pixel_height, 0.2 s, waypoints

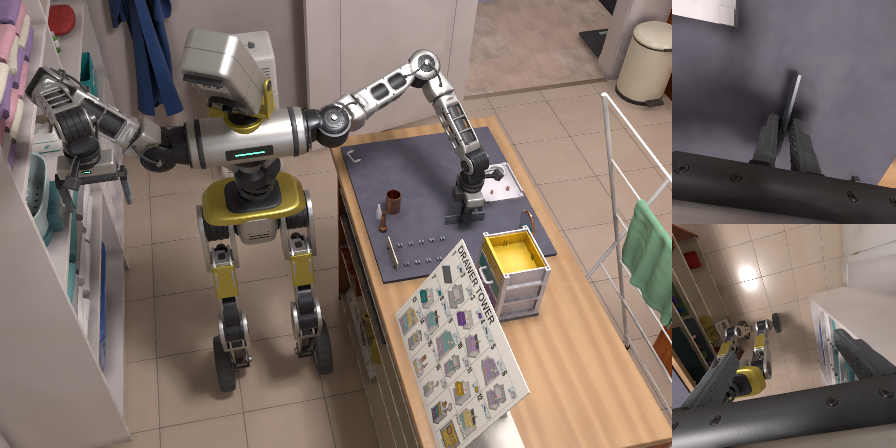R -511 1090 1095, 0 100 0, -98 0 -20, 110. L 361 1509 1450, 0 100 0, 15 0 -99, 15. Base. Camera 1547, -1 73 69, 100 1 0

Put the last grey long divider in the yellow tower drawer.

R099201457 L464215039499500500485 B500500500
